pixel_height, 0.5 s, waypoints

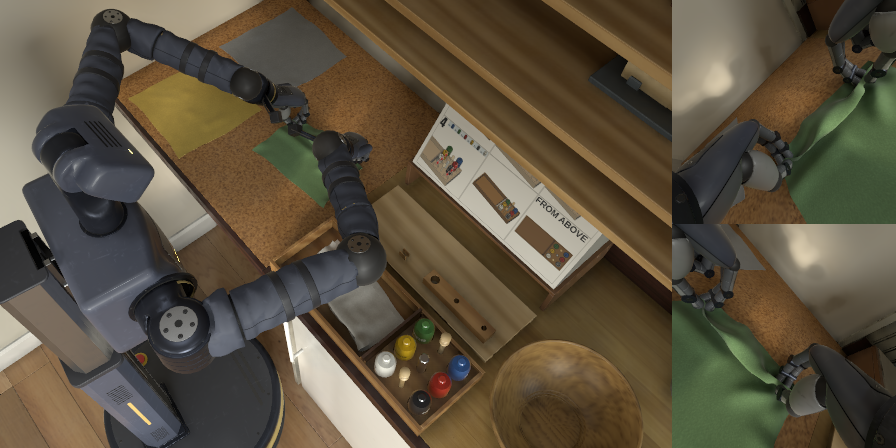R 26 1316 931, -1 100 -1, 51 1 86, 0, tips 16 43 121, 23 59 124, 6 58 123, -9 40 59, -21 39 54. L -106 1317 1059, 0 100 0, -85 1 -53, 0, tips 16 -45 121, 23 -58 124, 6 -56 123, -9 -40 59, -21 -39 54. Base. Camera 1332, 0 87 50, 100 0 0

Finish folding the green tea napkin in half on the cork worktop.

R347162016t501515494i499491498m499492497r499501498l500501498 L295122015499499501500t501489496i499510497m499507498r499499497l500498498 B500500500
